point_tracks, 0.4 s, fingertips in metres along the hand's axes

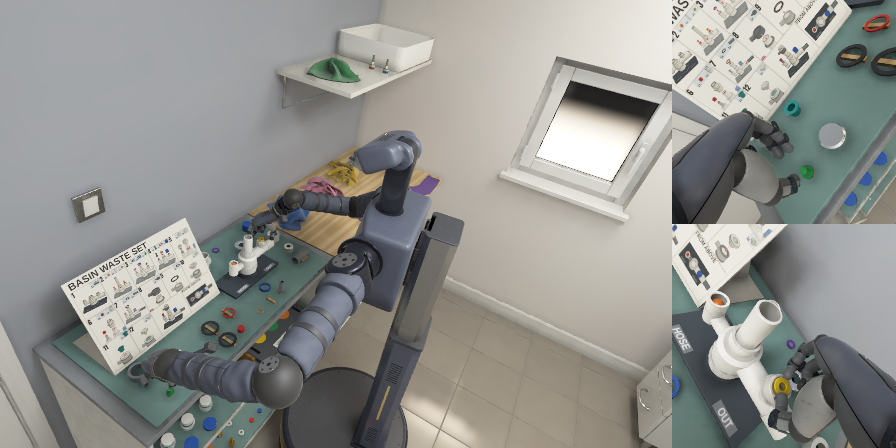R -286 60 1583, -14 81 57, -99 -14 -5, 10, tips 17 29 106, 18 62 108, 6 44 64, -10 41 58, -21 41 53. L -454 419 1123, -15 81 57, 61 53 -59, 27, tips 15 -26 124, 24 -67 125, 6 -68 125, -10 -40 66, -22 -39 59. Base. Camera 1131, 14 -81 -57
0: (261.5, 212.9, 1.515)
1: (264.0, 239.3, 1.584)
2: (256.3, 238.2, 1.582)
3 thumb: (0.017, 0.029, 0.106)
4 index: (0.018, 0.062, 0.108)
5 middle: (0.006, 0.044, 0.064)
6 ring: (-0.010, 0.041, 0.058)
7 little: (-0.021, 0.041, 0.053)
10: (163.6, 349.4, 1.055)
11: (170.7, 384.1, 1.109)
12: (164.3, 371.1, 1.137)
13 thumb: (0.015, -0.026, 0.124)
14 index: (0.024, -0.067, 0.125)
15 middle: (0.006, -0.068, 0.125)
16 ring: (-0.010, -0.040, 0.066)
17 little: (-0.022, -0.039, 0.059)
base: (0.000, 0.000, 0.000)

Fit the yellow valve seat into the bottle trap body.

0: (261.5, 212.8, 1.515)
1: (263.9, 239.3, 1.584)
2: (256.3, 238.2, 1.582)
3 thumb: (0.017, 0.028, 0.106)
4 index: (0.018, 0.061, 0.108)
5 middle: (0.006, 0.045, 0.065)
6 ring: (-0.011, 0.041, 0.058)
10: (163.6, 349.5, 1.055)
11: (170.6, 384.1, 1.109)
12: (164.3, 371.2, 1.137)
14 index: (0.023, -0.067, 0.126)
15 middle: (0.006, -0.067, 0.125)
17 little: (-0.021, -0.039, 0.059)
